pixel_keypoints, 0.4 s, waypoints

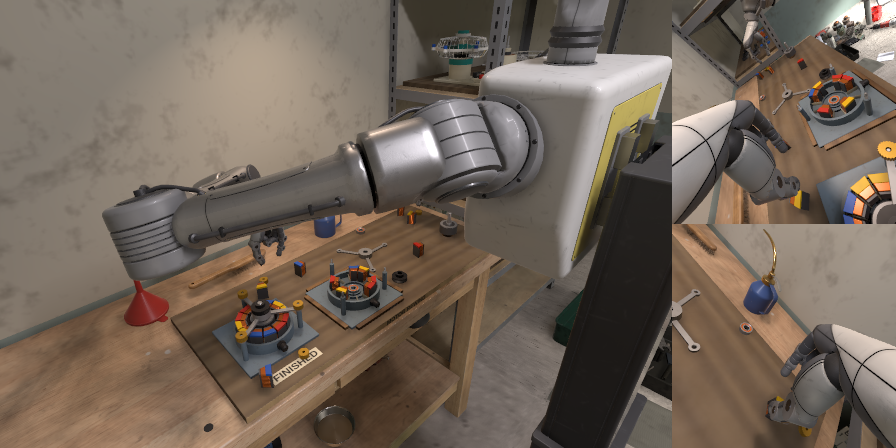R 256 -79 1364, 4 88 47, -86 -21 46, 23, tips 14 23 134, 16 78 135, 7 47 80, -11 43 71. L -166 80 1006, 4 88 47, -68 37 -64, 22, tips 14 -24 134, 16 -77 135, 7 -47 80, -11 -44 71. Base. Camera 709, -4 -88 -47

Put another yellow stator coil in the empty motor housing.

R578420535580469536571467532t500500500i500500500m500500500r500500500 L428483500428551500440540500t500500500i500500500m500500500r500500499 B500500500
